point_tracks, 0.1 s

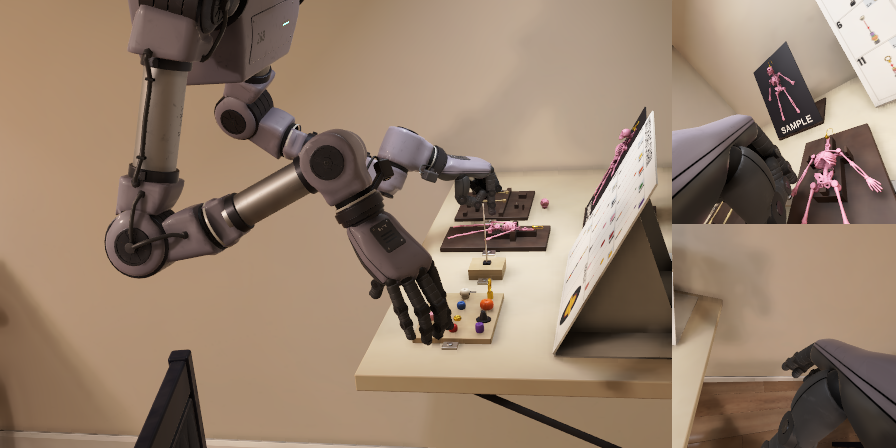R 95 110 1417, 8 84 54, 70 34 -63, 96, tips 15 -12 123, 26 105 124, 5 106 125, -16 106 122, -40 102 103. L 301 -30 2106, 42 83 37, -87 49 -9, 0, tips 21 -45 80, 20 -47 125, 5 -43 75, -11 -40 66, -27 -38 59. Base. Camera 724, -11 -94 -32
0: (403.0, 230.7, 1.352)
1: (375.4, 290.3, 1.453)
2: (440.8, 324.4, 1.380)
3: (0.015, -0.012, 0.123)
4: (0.026, 0.105, 0.124)
5: (0.005, 0.106, 0.125)
6: (-0.016, 0.106, 0.122)
7: (-0.040, 0.102, 0.103)
10: (465.4, 155.6, 2.062)
11: (484.3, 210.3, 2.105)
12: (493.1, 205.3, 2.107)
13: (0.021, -0.045, 0.080)
14: (0.020, -0.047, 0.125)
15: (0.005, -0.043, 0.075)
16: (-0.011, -0.040, 0.066)
17: (-0.027, -0.038, 0.059)
base: (0.000, 0.000, 0.000)

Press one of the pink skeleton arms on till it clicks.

0: (403.1, 230.7, 1.352)
1: (375.5, 290.4, 1.453)
2: (441.0, 324.4, 1.380)
10: (477.2, 153.2, 2.047)
11: (496.0, 208.3, 2.091)
12: (504.8, 203.3, 2.093)
14: (0.021, -0.047, 0.125)
15: (0.005, -0.043, 0.074)
